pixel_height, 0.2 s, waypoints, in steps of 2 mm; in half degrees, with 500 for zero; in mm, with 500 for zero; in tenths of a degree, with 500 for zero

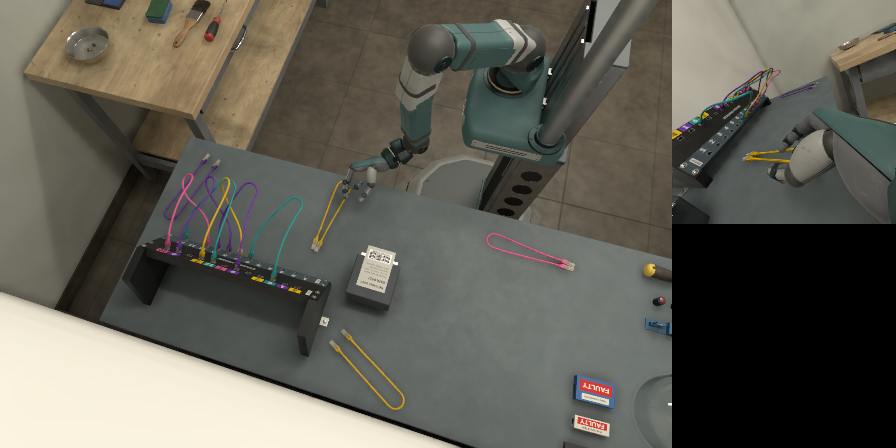R -13 1188 567, -35 36 -86, -92 2 38, 11, tips 15 28 124, 15 66 126, 6 44 74. Base. Camera 2090, -5 93 38, 100 5 0

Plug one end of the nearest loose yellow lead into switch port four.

R353196451500500500500t500500500i500500499m500500500 B546500501
